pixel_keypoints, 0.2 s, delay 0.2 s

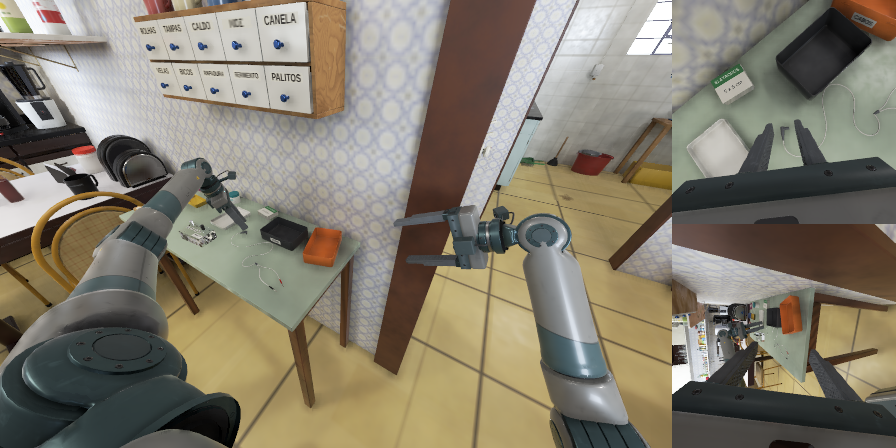R 177 44 584, -73 10 68, 36 90 25, 95. L -375 -3 930, 31 67 67, 43 53 -73, 39. Camera 1401, 0 -81 -59

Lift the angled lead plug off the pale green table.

R619520499 L392477527411513525410502524
